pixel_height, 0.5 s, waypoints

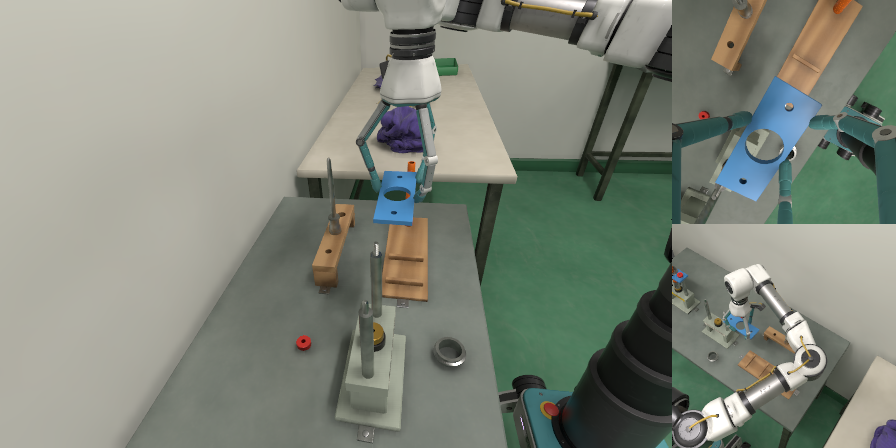R 97 295 521, 1 100 0, 98 0 -21, 66, tips 0 -47 199, 32 19 199, -29 18 199. Base. Camera 560, -4 57 82, 100 7 0

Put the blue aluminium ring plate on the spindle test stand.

R387204309500500500485t500516499i499490499m502489499
